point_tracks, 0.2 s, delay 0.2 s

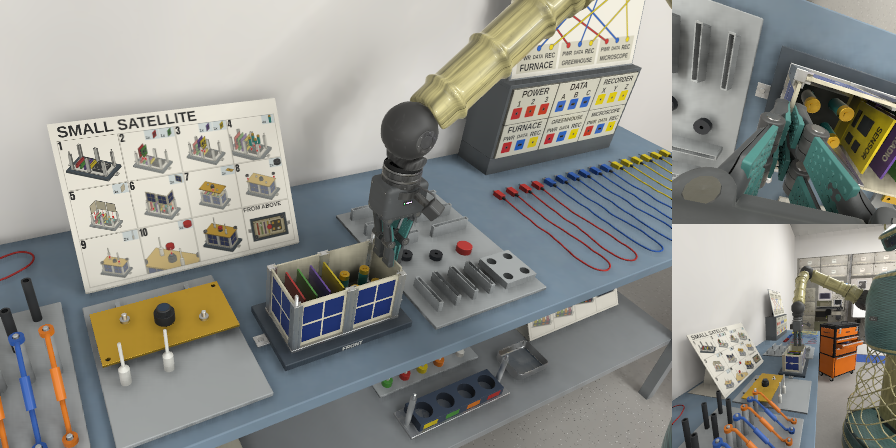R 91 47 974, -9 82 57, -87 21 -44, 2. Camera 1518, 9 -81 -57
0: (397.3, 191.7, 0.906)
1: (392.0, 248.3, 0.979)
2: (381.5, 251.3, 0.970)

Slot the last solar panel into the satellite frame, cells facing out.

0: (396.5, 196.4, 0.911)
1: (390.7, 252.5, 0.984)
2: (381.2, 255.2, 0.976)
